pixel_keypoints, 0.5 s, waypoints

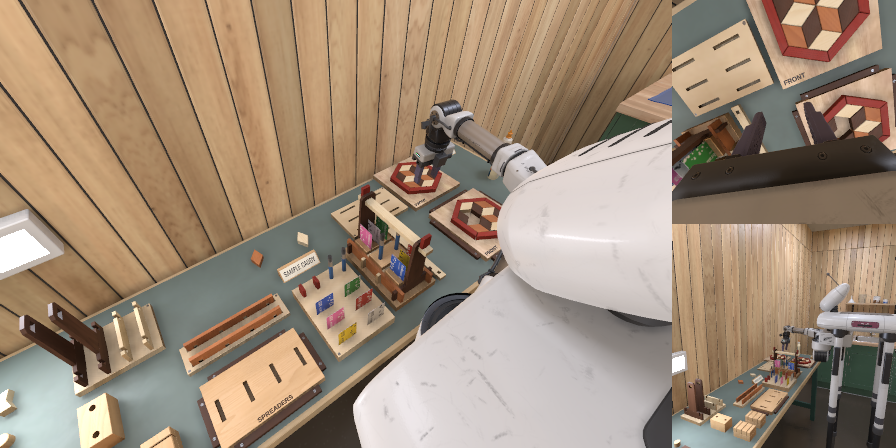R 285 -153 1024, -1 61 80, 90 -33 27, 54. Base. Camera 809, -4 -69 -72

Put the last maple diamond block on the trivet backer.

R532386478518437481540431472 B500500500
